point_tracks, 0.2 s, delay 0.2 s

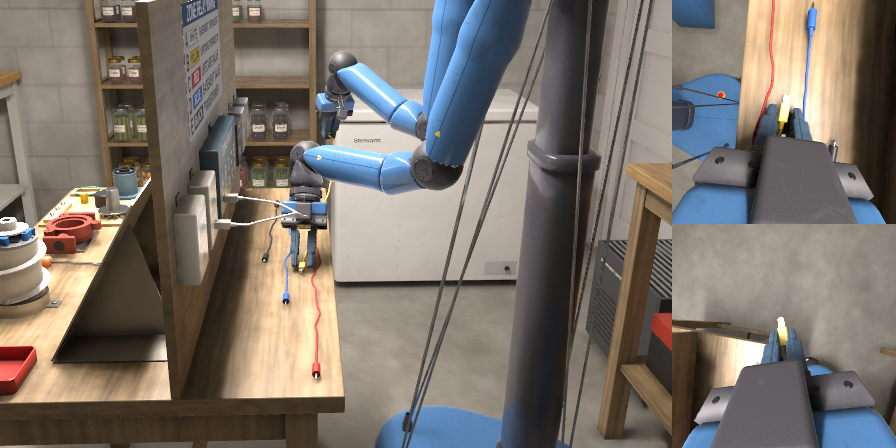R -20 -256 1974, -17 69 71, 93 -12 35, 12. L -70 77 1458, -4 98 -22, -100 -4 2, 22. Base. Camera 601, 1 -94 -35
0: (335.2, 97.0, 1.890)
1: (322.5, 132.3, 1.969)
2: (333.1, 131.4, 1.980)
10: (304.3, 204.1, 1.484)
11: (291.4, 259.9, 1.458)
12: (311.5, 260.6, 1.457)
base: (0.000, 0.000, 0.000)

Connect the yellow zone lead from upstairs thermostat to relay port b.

0: (335.1, 97.0, 1.890)
1: (324.5, 132.1, 1.971)
2: (331.1, 131.6, 1.978)
10: (304.3, 204.2, 1.484)
11: (296.5, 260.2, 1.458)
12: (306.2, 260.5, 1.458)
